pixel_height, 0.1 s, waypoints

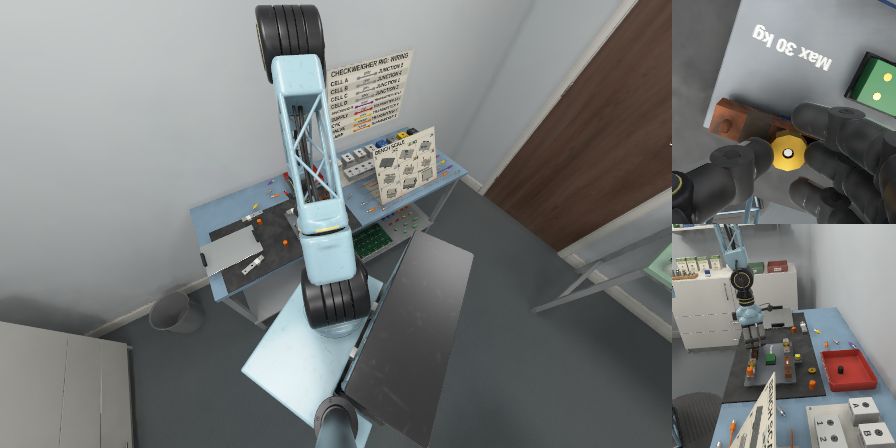R -132 883 619, 0 100 1, 65 -1 76, 21, tips 0 -20 175, 30 14 176, 0 25 179, -30 15 176. Base. Camera 968, 0 82 57, 100 0 0

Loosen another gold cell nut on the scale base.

R308223084499418500485t500506498i500500500m500490497r500500500 B500500500
